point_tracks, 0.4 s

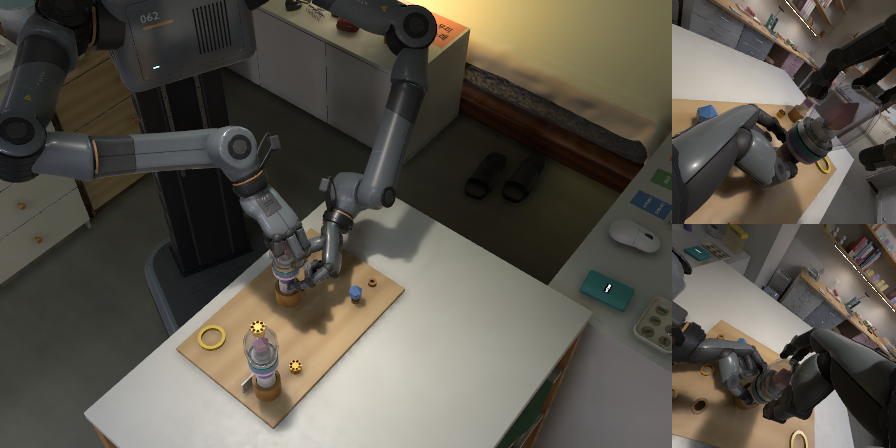R -98 42 1423, 0 66 75, 68 55 -49, 71, tips 17 3 124, 28 90 125, 6 90 124, -13 40 67. L -89 105 1499, -86 51 2, -45 -78 43, 14, tips 17 -25 123, 25 -67 124, 6 -45 63, -14 -43 57. Camera 1279, -1 -65 -76
0: (279.4, 202.1, 1.332)
1: (268.0, 231.9, 1.445)
2: (298.9, 259.2, 1.401)
3: (0.017, 0.003, 0.124)
4: (0.028, 0.090, 0.125)
5: (0.006, 0.090, 0.124)
6: (-0.013, 0.040, 0.067)
10: (342.0, 245.2, 1.496)
11: (286.3, 269.1, 1.506)
12: (293.7, 283.0, 1.491)
13: (0.017, -0.025, 0.123)
14: (0.025, -0.067, 0.124)
15: (0.006, -0.045, 0.063)
16: (-0.014, -0.043, 0.057)

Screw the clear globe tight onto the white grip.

0: (278.2, 202.6, 1.332)
1: (258.9, 244.4, 1.425)
2: (306.6, 246.8, 1.420)
6: (-0.013, 0.040, 0.066)
10: (342.1, 245.4, 1.496)
11: (287.9, 272.1, 1.503)
12: (292.2, 280.3, 1.494)
13: (0.025, -0.065, 0.107)
14: (0.022, -0.029, 0.104)
16: (-0.013, -0.043, 0.057)
